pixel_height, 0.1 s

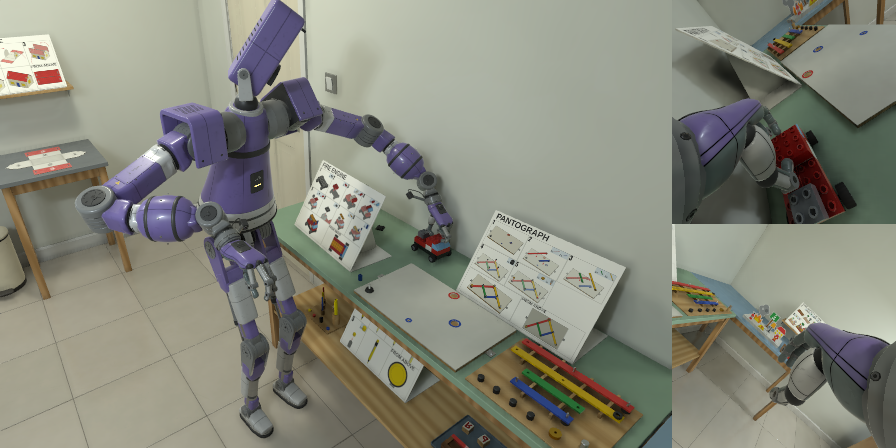R -182 693 913, 23 91 -34, 69 -40 -61, 42, tips 15 18 124, 24 75 125, 6 76 125, -10 40 66. L 369 924 1536, -3 100 -2, -54 0 84, 26, tips 17 -19 106, 17 -76 106, 6 -45 63, -10 -43 56. Base. Camera 981, 0 48 87, 100 1 0

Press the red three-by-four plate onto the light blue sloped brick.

R262292289500500500499t500500500i500500500r500500500 L435242044501500501485t502475491i504525490m500500500r500500500 B500500500
